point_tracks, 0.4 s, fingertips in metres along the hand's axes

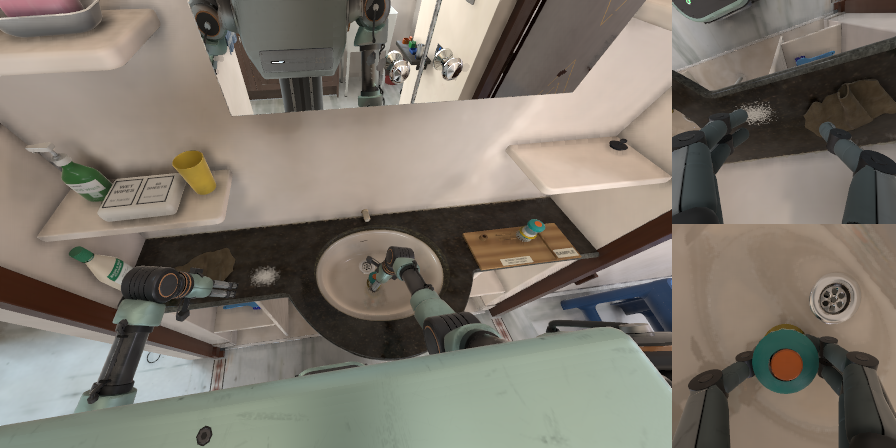R 157 231 946, -21 53 82, 48 -68 56, 36, tips 0 -27 145, 12 26 146, -12 27 146. L -348 183 693, 8 27 96, -98 -17 13, 79, tips 0 49 145, 12 -48 146, -12 -47 146. Base. Camera 1604, 0 -58 -82
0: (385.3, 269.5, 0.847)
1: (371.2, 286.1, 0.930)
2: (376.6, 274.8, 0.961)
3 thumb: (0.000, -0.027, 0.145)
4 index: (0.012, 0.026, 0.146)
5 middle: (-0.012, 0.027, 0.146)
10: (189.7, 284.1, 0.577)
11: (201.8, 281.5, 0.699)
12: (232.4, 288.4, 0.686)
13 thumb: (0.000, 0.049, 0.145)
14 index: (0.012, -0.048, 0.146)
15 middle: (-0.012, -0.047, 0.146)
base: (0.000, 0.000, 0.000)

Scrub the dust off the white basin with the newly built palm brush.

0: (390.5, 265.9, 0.859)
1: (377.0, 279.3, 0.952)
2: (380.9, 270.9, 0.973)
3 thumb: (0.000, -0.003, 0.137)
4 index: (0.012, 0.008, 0.141)
5 middle: (-0.012, 0.006, 0.140)
10: (189.7, 284.0, 0.578)
11: (201.7, 281.4, 0.699)
12: (232.4, 288.3, 0.687)
13 thumb: (0.000, 0.048, 0.145)
14 index: (0.012, -0.047, 0.146)
15 middle: (-0.012, -0.048, 0.146)
